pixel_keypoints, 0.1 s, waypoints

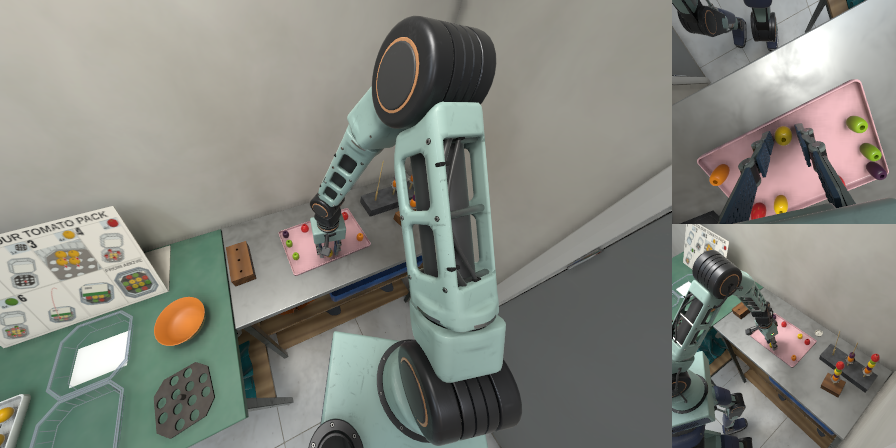R -26 96 787, -2 54 84, -98 17 -13, 41. Camera 716, 0 -61 -79

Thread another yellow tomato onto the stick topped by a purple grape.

R491514500498538499485540501
